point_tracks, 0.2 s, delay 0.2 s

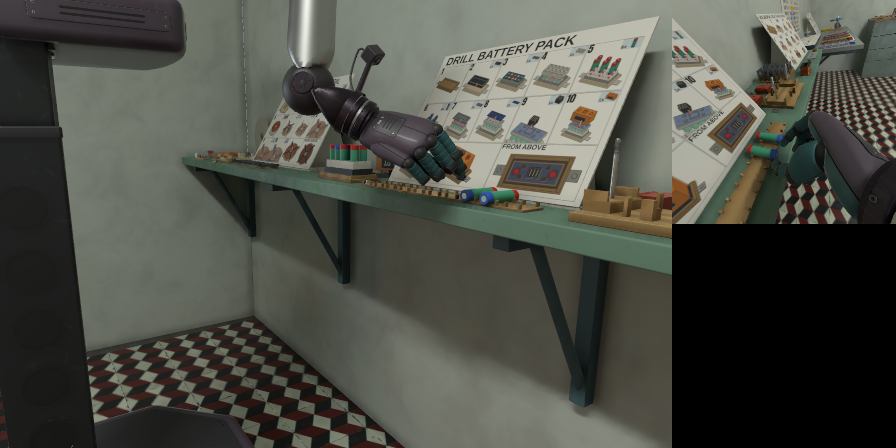R 164 -75 682, 65 59 48, 53 10 -84, 13, tips 15 27 124, 15 67 126, 6 44 74, -10 40 66, -21 39 60. Base. Camera 907, 0 -98 -19
0: (398.7, 114.3, 0.625)
1: (439.0, 171.5, 0.696)
2: (455.5, 171.8, 0.668)
3: (0.015, 0.027, 0.124)
4: (0.015, 0.067, 0.126)
5: (0.006, 0.044, 0.074)
6: (-0.010, 0.040, 0.066)
7: (-0.021, 0.039, 0.060)
base: (0.000, 0.000, 0.000)

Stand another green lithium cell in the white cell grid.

0: (401.2, 119.3, 0.614)
1: (444.1, 174.3, 0.686)
2: (460.3, 175.6, 0.657)
4: (0.016, 0.067, 0.126)
